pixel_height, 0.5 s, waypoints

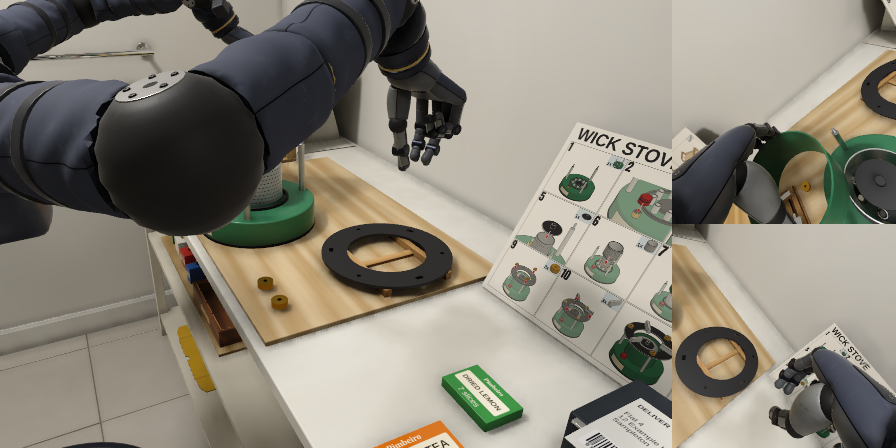R 103 218 658, 0 100 0, 67 0 74, 22, tips 15 28 125, 23 66 126, 6 66 126, -10 40 66, -22 39 60. L -152 236 1085, 0 100 -2, -92 -1 -40, 96, tips 15 26 116, 22 -116 119, 5 -115 122, -12 -111 119, -29 -106 101. Base. Camera 479, 1 43 90, 100 -2 0

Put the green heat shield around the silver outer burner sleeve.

R412155261500500500501t500500500m500500500l500500500 L253100252498500499500t497485505i498522507m500516503r502511504l500500500 B500500500
